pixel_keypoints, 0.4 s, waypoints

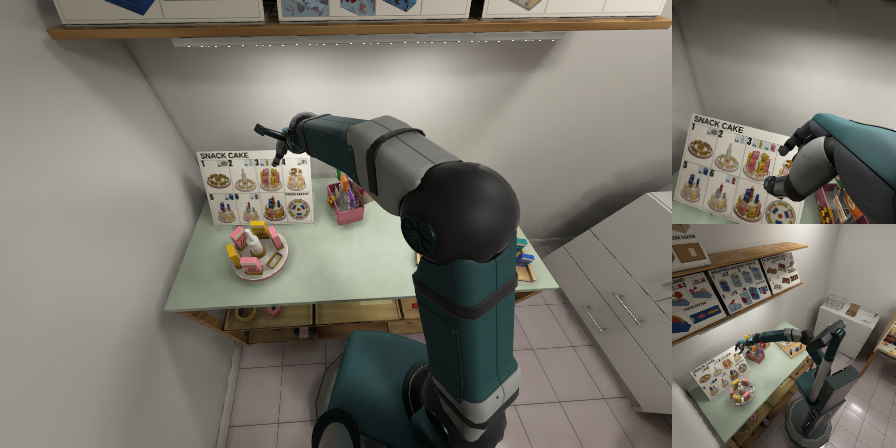R -176 -201 673, -55 43 71, 9 -82 56, 22, tips 15 21 124, 16 73 126, 6 43 74. Base. Head 19 54. Camera 774, 0 -59 -80

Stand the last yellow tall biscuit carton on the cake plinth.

R499313493482370515484359505t500499500i500501500m500500499 B500500500
